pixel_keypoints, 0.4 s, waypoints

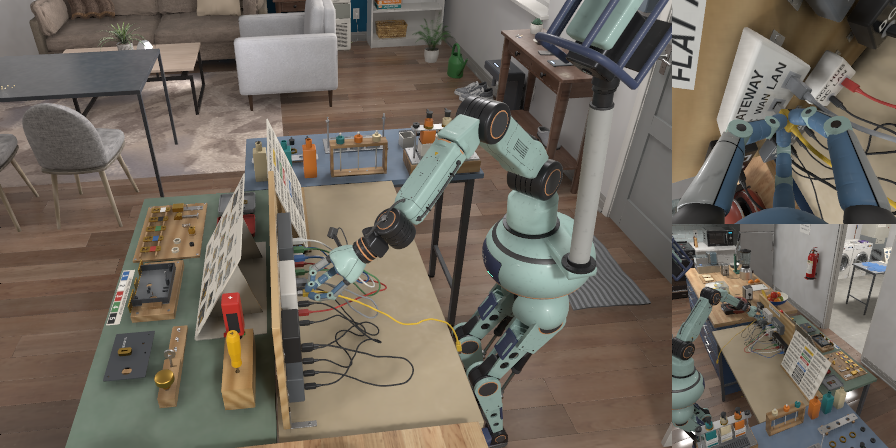R -59 156 1350, -77 58 26, 62 61 49, 6, tips 0 -5 145, 13 7 146, -12 7 146. Base. Camera 1965, -2 -82 -57

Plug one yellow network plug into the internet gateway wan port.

R511554500470592501475599499t500503499i483496491m518496491 B500500500
